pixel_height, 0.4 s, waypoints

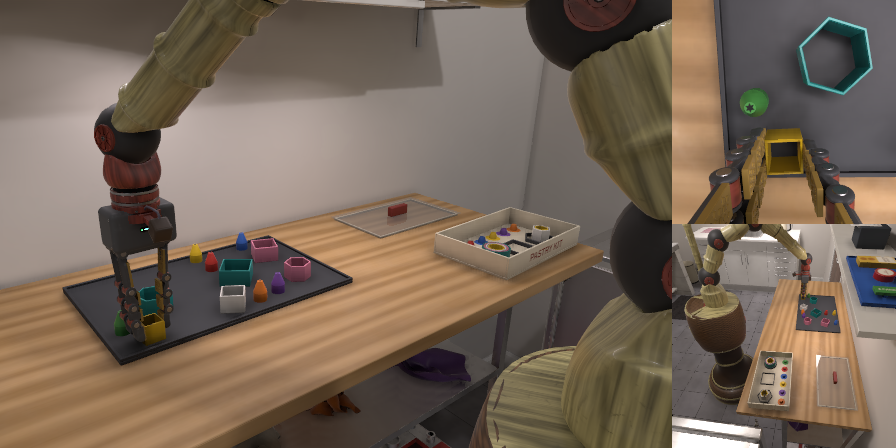R -271 406 708, 1 100 0, 74 0 68, 31. Base. Camera 446, 1 33 94, 100 -2 0

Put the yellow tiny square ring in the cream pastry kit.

R151289086500500500490
